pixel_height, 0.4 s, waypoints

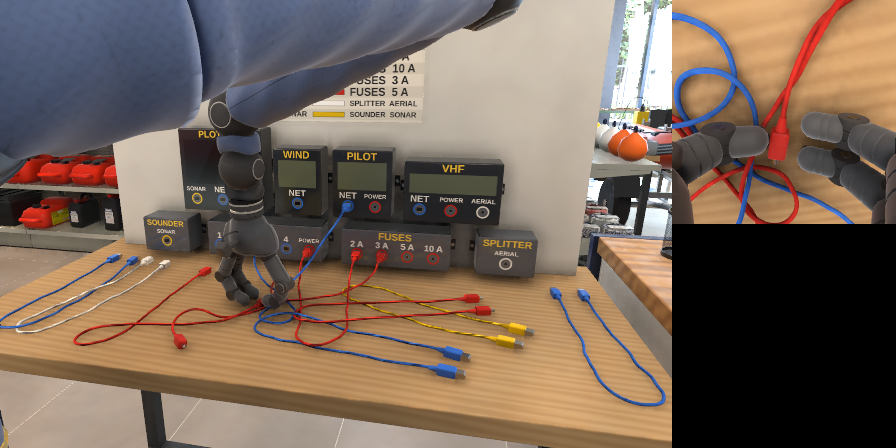R -149 403 855, 5 100 8, -86 1 52, 24, tips 0 -24 158, 15 22 160, -15 22 160. Base. Camera 413, 0 28 96, 100 0 0

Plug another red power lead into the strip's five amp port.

R255300012500500500501t500500500i500500500m500500500 B500500500
